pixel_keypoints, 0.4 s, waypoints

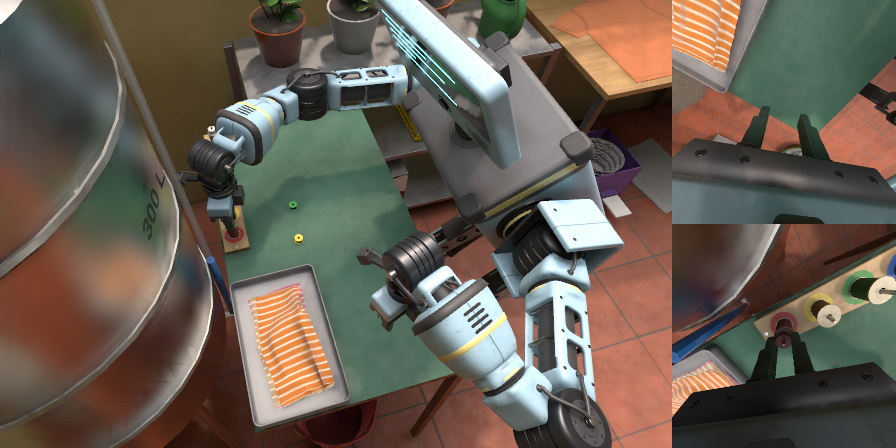R -248 -8 1104, 0 56 83, -3 -83 56, 20. L 115 173 874, 0 57 82, 80 -49 34, 40. Base. Camera 983, 0 -57 -82

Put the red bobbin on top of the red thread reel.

R384446500394507497395480503 B500500500
